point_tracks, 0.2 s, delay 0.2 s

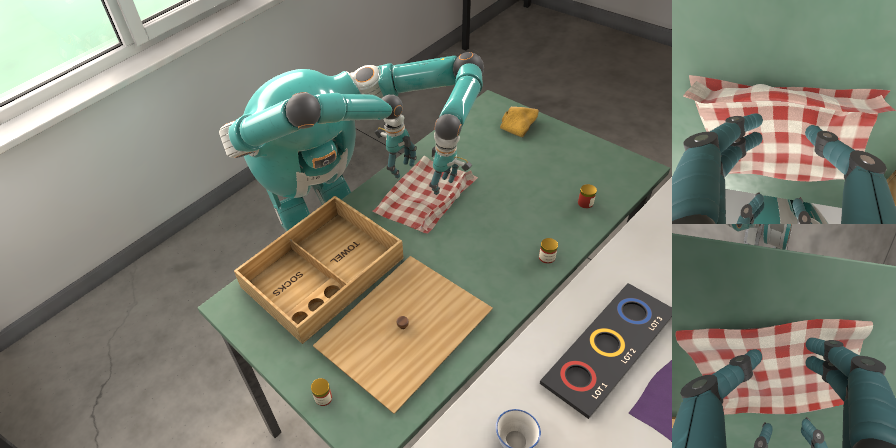R 215 -181 1923, 23 69 68, 61 -65 46, 48, tips 0 -33 146, 12 32 146, -12 32 147. L 328 -124 1848, 7 62 78, -61 65 -45, 47, tips 0 33 146, 12 -31 147, -12 -32 147. Base. Camera 1368, -13 -68 -72
0: (395.9, 136.9, 1.841)
1: (396.0, 173.0, 1.908)
2: (407.7, 160.1, 1.939)
3: (0.000, -0.033, 0.146)
4: (0.012, 0.032, 0.146)
5: (-0.012, 0.032, 0.147)
10: (444.2, 155.2, 1.754)
11: (435.7, 189.5, 1.833)
12: (447.2, 176.0, 1.863)
13: (0.000, 0.033, 0.146)
14: (0.012, -0.031, 0.147)
15: (-0.012, -0.032, 0.147)
base: (0.000, 0.000, 0.000)

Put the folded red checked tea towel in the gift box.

0: (394.9, 151.4, 1.866)
1: (395.5, 186.5, 1.932)
2: (406.8, 173.2, 1.964)
3: (0.000, -0.034, 0.146)
10: (444.6, 167.0, 1.786)
11: (436.3, 200.3, 1.865)
12: (447.3, 186.7, 1.895)
13: (0.000, 0.032, 0.146)
15: (-0.012, -0.031, 0.147)
